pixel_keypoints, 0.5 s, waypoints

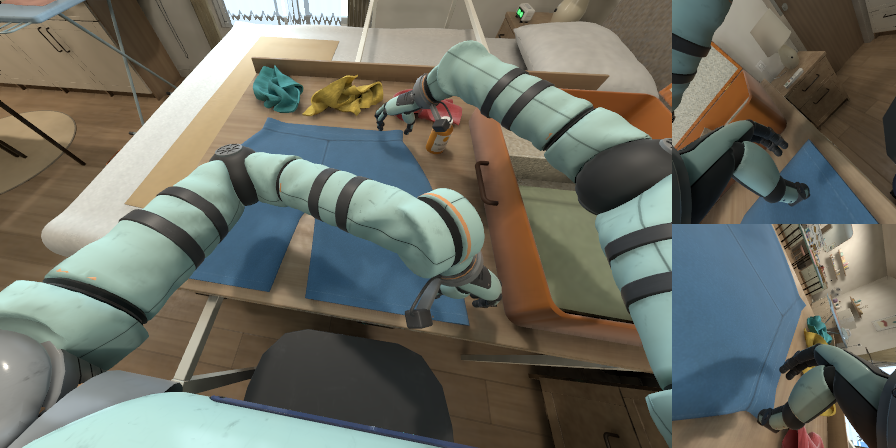R 151 -248 582, 14 23 96, -93 -29 21, 53, tips 13 7 104, 18 73 106, 4 73 106. L 194 119 364, 3 50 87, -99 -12 10, 51, tips 13 -9 105, 18 -74 106, 4 -72 105. Base. Head 9 49. Camera 421, -3 -50 -87

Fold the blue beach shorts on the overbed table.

R562306511572364508541354510t500498500i500501500m500500500 L662582525595607519642618518t500504500i500501500m500498500 B500500500
